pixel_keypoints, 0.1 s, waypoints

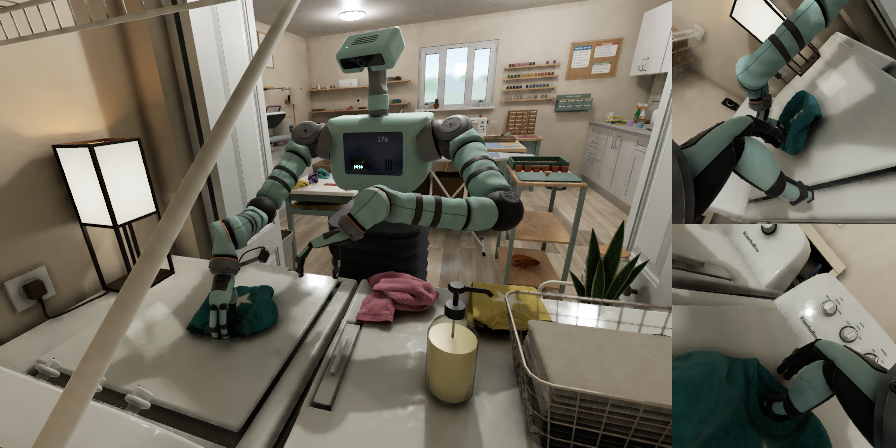R -228 221 692, 5 96 28, -8 28 -96, 33, tips 13 17 104, 18 62 105, 3 62 105. L -40 111 746, -16 96 22, 98 13 15, 66, tips 13 0 105, 17 -79 105, 3 -79 105. Base. Camera 470, -6 -93 -35

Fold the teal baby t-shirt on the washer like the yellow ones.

R384578501t500500500i500500500m500500500 L490496500501574500461568499t500500500i500499500m500500500 B500500500
